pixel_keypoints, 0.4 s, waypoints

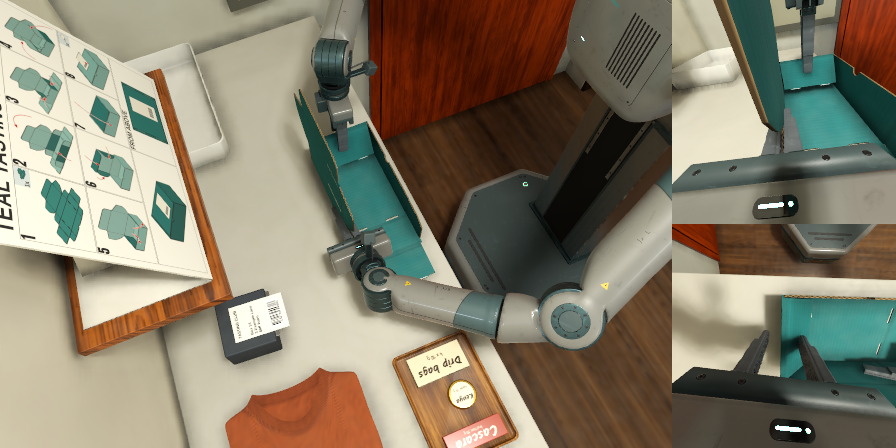R 9 -217 1259, 7 46 89, 25 85 -46, 55. L 6 -27 1186, -32 -60 73, 93 -36 10, 3. Base. Camera 1887, -7 -45 -89

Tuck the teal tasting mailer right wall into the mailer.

R499336517498369513507397518 L520533504505482503499486503 B500500500
